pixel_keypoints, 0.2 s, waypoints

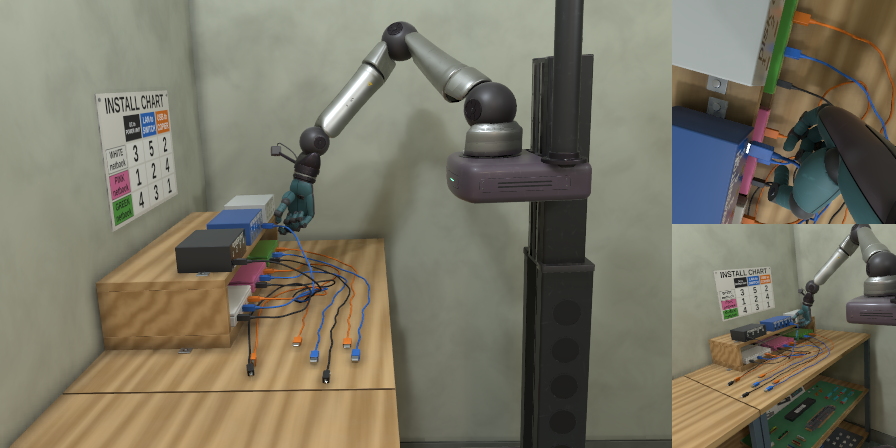R -145 12 1546, -45 73 -51, 14 63 77, 9, tips 17 30 106, 18 64 108, 6 43 74, -10 40 66, -22 39 59. Base. Camera 496, -5 -97 -22

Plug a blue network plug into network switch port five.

R465448489441500497444511504t500500500i500500500m500500500r500500500l500500500 B500500500
